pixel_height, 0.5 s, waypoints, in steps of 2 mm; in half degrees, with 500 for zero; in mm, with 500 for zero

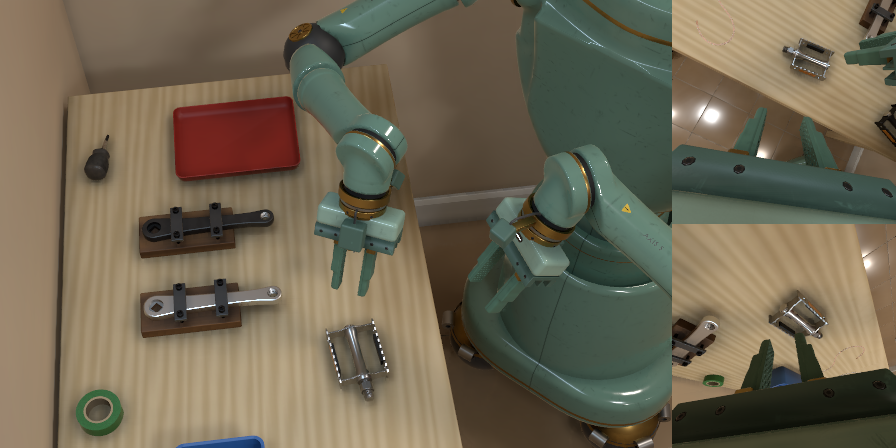R -11 1311 836, -15 90 -40, 95 1 -32, 27. L 170 1254 786, -47 86 -18, -37 0 93, 42. Camera 2216, -2 81 58, 100 2 0

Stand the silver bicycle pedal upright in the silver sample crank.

R349282452500500500500 L486288481500500500500
